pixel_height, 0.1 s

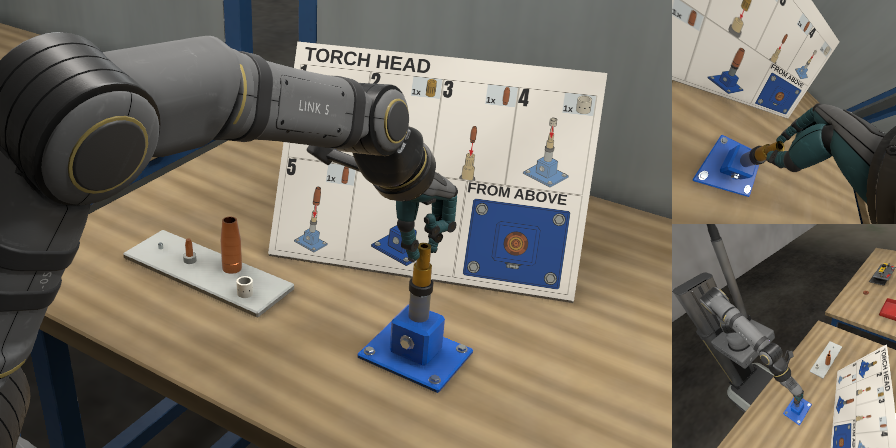R 107 506 807, 1 100 0, 76 0 65, 8, tips 14 25 105, 13 53 106, 5 37 60. Base. Camera 660, 1 51 86, 100 -2 0

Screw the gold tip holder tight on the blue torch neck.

R423246154500500500499t491502500i509498500m500500500 B500500500
